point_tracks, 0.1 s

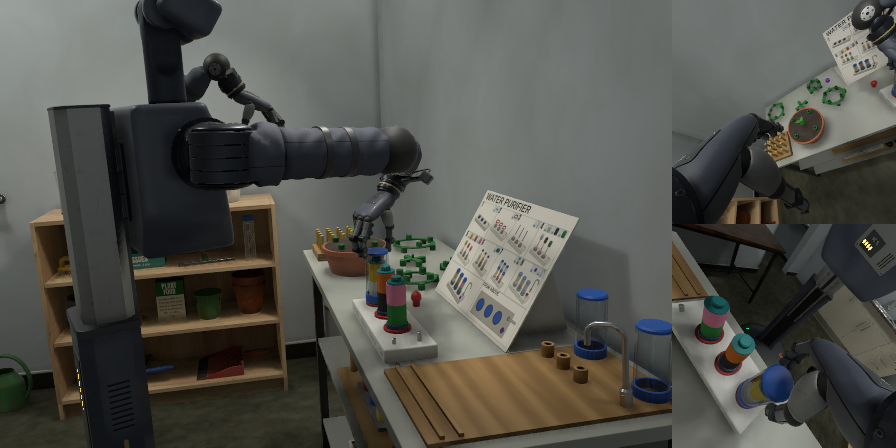R 93 60 1382, 4 98 20, -82 15 -55, 60, tips 15 9 124, 23 84 126, 6 84 126, -10 40 66, -21 39 60. L -208 -241 1630, 5 98 20, -93 12 -34, 96, tips 15 12 123, 21 -106 124, 4 -106 125, -13 -107 122, -28 -104 102. Base. Camera 502, -5 -98 -20
0: (373.0, 198.3, 1.358)
1: (387.5, 245.5, 1.404)
2: (361.0, 251.3, 1.361)
3: (0.015, 0.009, 0.124)
4: (0.023, 0.084, 0.126)
5: (0.006, 0.084, 0.126)
6: (-0.010, 0.040, 0.066)
7: (-0.021, 0.039, 0.060)
10: (257.2, 92.7, 1.606)
11: (239.9, 138.1, 1.610)
12: (280.6, 135.3, 1.649)
13: (0.015, 0.012, 0.123)
14: (0.021, -0.106, 0.124)
15: (0.004, -0.106, 0.125)
16: (-0.013, -0.107, 0.122)
17: (-0.028, -0.104, 0.102)
base: (0.000, 0.000, 0.000)

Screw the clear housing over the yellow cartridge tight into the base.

0: (373.5, 198.0, 1.358)
1: (387.8, 245.2, 1.405)
2: (362.1, 251.1, 1.359)
7: (-0.021, 0.039, 0.059)
10: (257.4, 92.4, 1.604)
11: (240.1, 137.9, 1.609)
12: (280.7, 135.1, 1.648)
